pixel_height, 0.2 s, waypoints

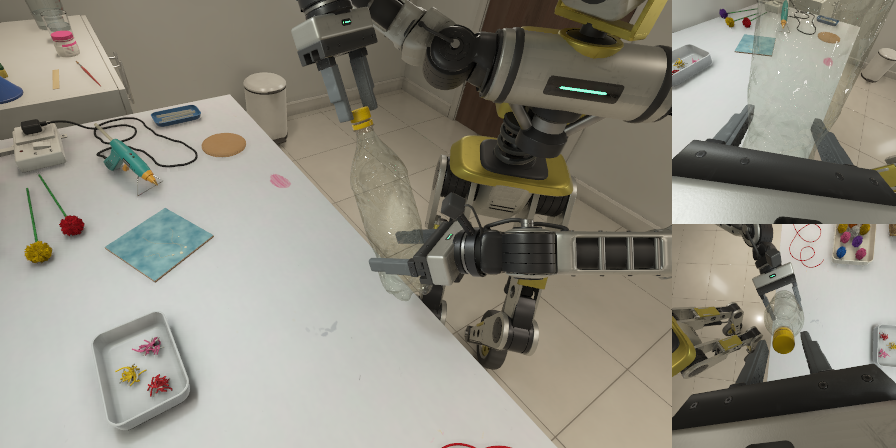R 45 258 518, 36 85 -37, -66 -5 -75, 46. L 117 465 436, -73 51 45, 58 11 81, 80. Camera 599, 4 69 73, 100 -6 0

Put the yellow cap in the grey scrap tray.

R356106342499500500500 L390249134500500500498
